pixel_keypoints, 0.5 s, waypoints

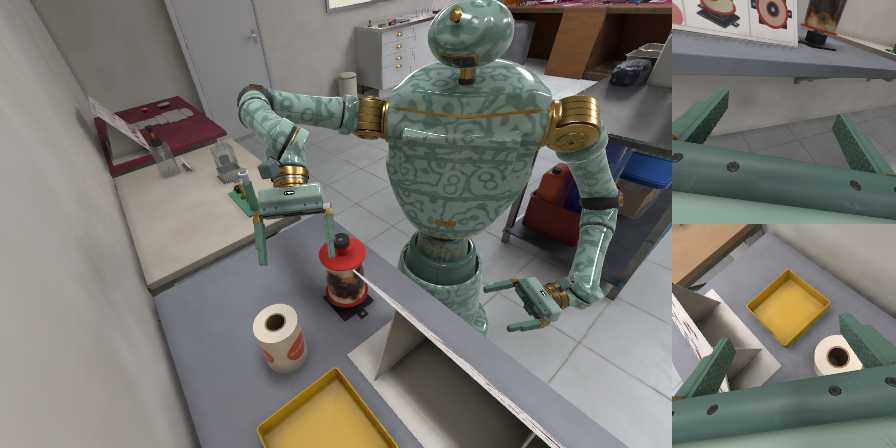R -68 54 547, 11 98 -17, -99 12 3, 110. L 425 216 807, -98 20 2, -11 -62 78, 110. Base. Camera 1457, -10 -77 -63

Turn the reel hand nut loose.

R460442506489535503443543544 L708609500 B500500500
